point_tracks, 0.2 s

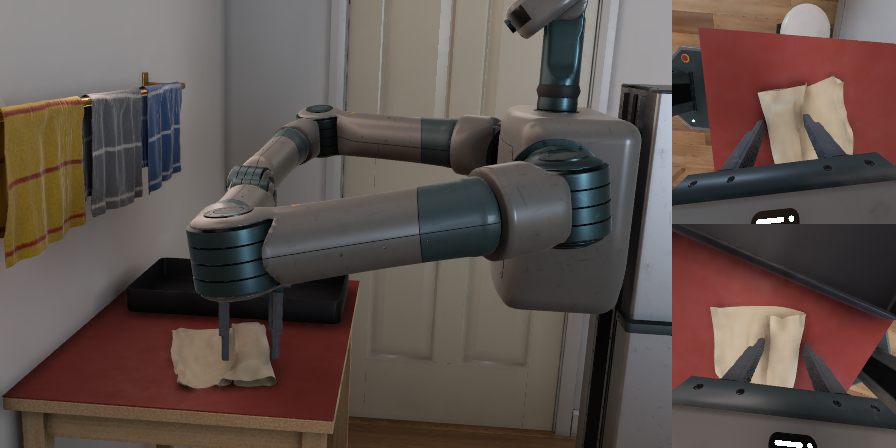R -161 184 1396, -4 97 23, 99 0 14, 71. L -144 214 1271, -3 97 22, -99 0 -14, 71. Base. Camera 539, 3 -97 -23
0: (248.8, 260.0, 1.369)
1: (223.3, 322.7, 1.390)
2: (272.8, 322.0, 1.402)
10: (250.0, 282.0, 1.244)
11: (222.0, 350.7, 1.264)
12: (276.6, 349.5, 1.277)
base: (0.000, 0.000, 0.000)

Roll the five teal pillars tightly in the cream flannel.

0: (246.5, 250.0, 1.364)
1: (222.5, 313.0, 1.385)
2: (269.5, 312.4, 1.397)
10: (247.6, 270.4, 1.238)
11: (221.1, 339.5, 1.259)
12: (272.9, 338.6, 1.271)
